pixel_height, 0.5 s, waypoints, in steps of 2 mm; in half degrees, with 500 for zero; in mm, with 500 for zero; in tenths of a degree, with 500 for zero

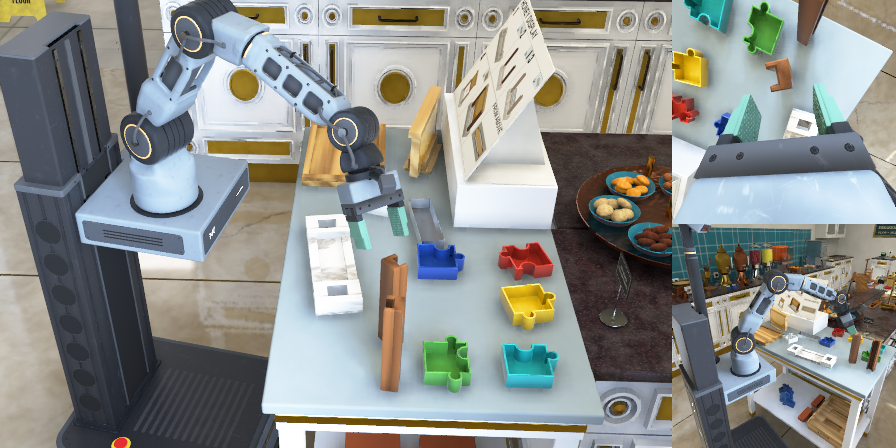R 77 832 1147, 26 86 -44, -86 0 -51, 65. Base. Camera 1909, 0 58 82, 100 0 0

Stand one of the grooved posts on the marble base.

R389255524500501500492 B500500500
